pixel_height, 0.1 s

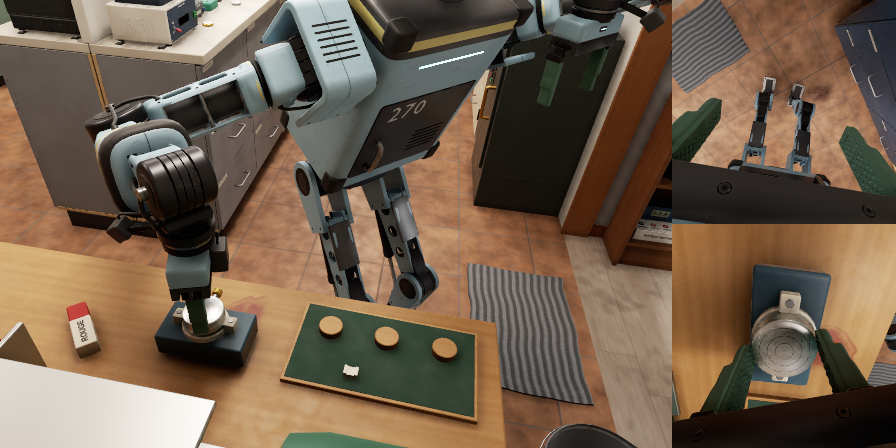R -172 523 472, 0 100 0, -16 0 99, 57. L 401 325 797, 0 100 0, -82 0 -58, 110. Base. Camera 600, 2 62 79, 100 -3 0

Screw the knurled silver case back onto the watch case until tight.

R202306077500555499492 L566089276 B500500500
